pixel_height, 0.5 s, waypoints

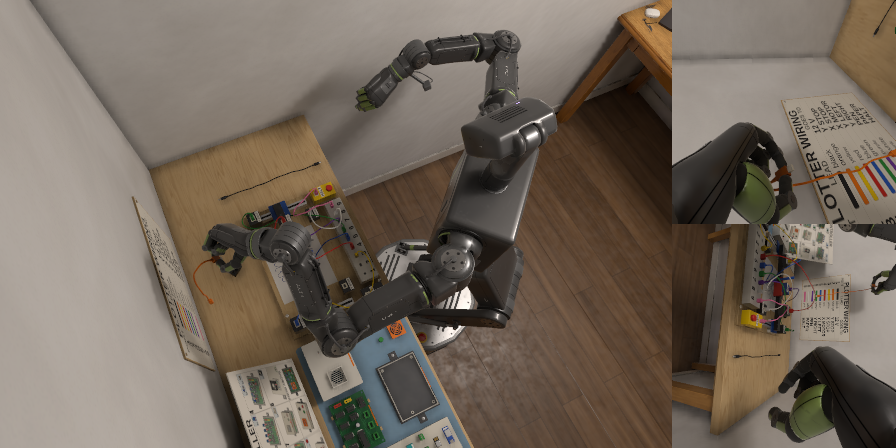R 115 1199 912, -62 74 25, -37 0 -93, 10, tips 15 29 124, 15 64 125, 6 44 74, -10 41 66, -21 39 59. L -236 969 310, -63 64 -44, 57 0 -82, 1, tips 18 -35 106, 19 -57 108, 6 -45 63, -10 -43 56, -22 -41 51. Base. Camera 1424, 3 92 38, 100 -3 0

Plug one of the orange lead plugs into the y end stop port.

R360101224500500500501t500500500i499500501m500500500r500500500l500500500 L212261455500500500499t501494498i501506497m500500500r500500500l500500500 B500500500
